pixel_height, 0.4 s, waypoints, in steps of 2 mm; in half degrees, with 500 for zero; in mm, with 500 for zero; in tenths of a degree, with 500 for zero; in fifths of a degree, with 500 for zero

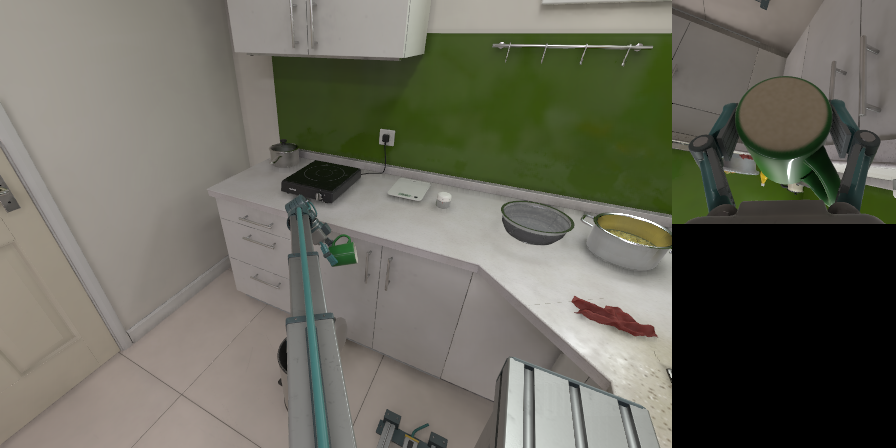R -3 702 896, 57 79 -21, 9 19 98, 76. Base. Head -62 32. Camera 1503, 0 53 85, 100 0 0

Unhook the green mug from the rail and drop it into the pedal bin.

R313290327483493517490 B500500500 E500501
